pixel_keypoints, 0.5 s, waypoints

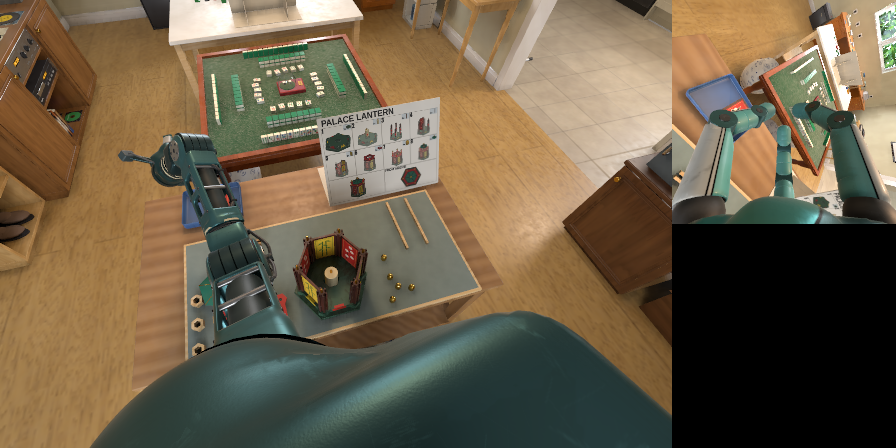R -404 -174 795, -34 -37 86, 70 -72 -3, 25, tips 0 -21 153, 18 10 153, -18 10 152. Base. Head -37 57. Camera 893, 0 -54 -84

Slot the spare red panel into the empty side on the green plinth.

R337405475345419492345387481t500500500i500499500m500501500 B500500499
